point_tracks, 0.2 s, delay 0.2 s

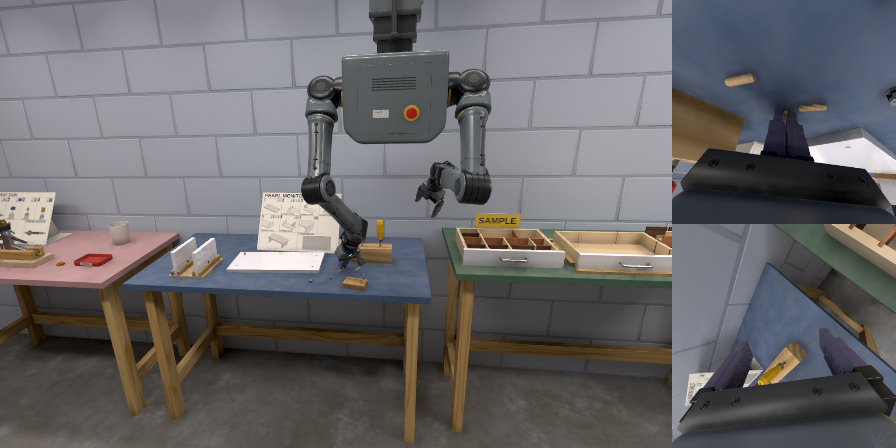R 395 -77 1700, -9 63 77, 57 67 -48, 94. L 30 182 1739, -21 65 73, -90 17 -40, 6. Base. Camera 748, -4 -95 -32
0: (433.3, 186.2, 1.607)
1: (416.6, 197.1, 1.727)
2: (434.4, 214.0, 1.673)
10: (347.9, 247.6, 1.651)
11: (339.0, 264.3, 1.733)
12: (344.3, 263.1, 1.744)
base: (0.000, 0.000, 0.000)

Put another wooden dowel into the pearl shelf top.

10: (344.6, 240.1, 1.642)
11: (337.1, 257.3, 1.727)
12: (341.3, 256.6, 1.734)
